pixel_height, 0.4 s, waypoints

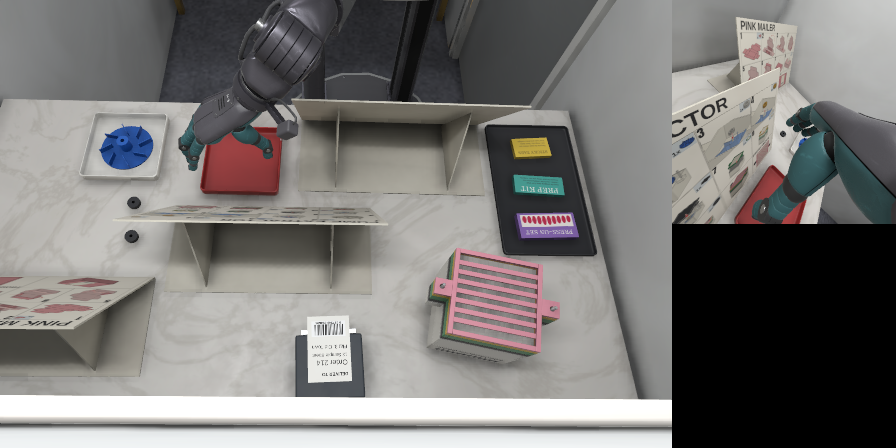R -157 639 391, 0 100 -3, -98 -1 -18, 93, tips 15 -14 120, 21 107 117, 4 110 120, -13 110 117, -28 106 95. Base. Camera 902, 2 92 40, 100 -3 0

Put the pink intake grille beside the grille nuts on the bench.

R308171307500499499500t500499500i500501500m500501500l500500500 B500500500
